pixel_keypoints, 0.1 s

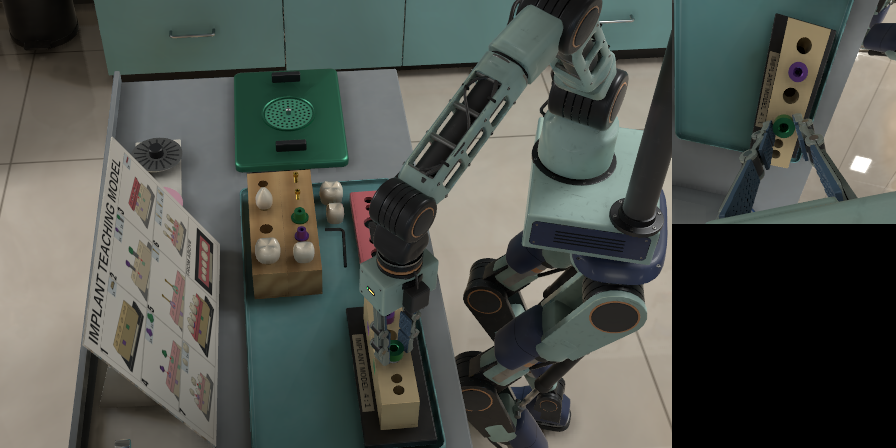R 87 180 1517, 0 71 71, 82 -40 40, 30. Camera 1318, 0 -71 -71

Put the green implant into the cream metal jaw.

R561598500550678506563676494
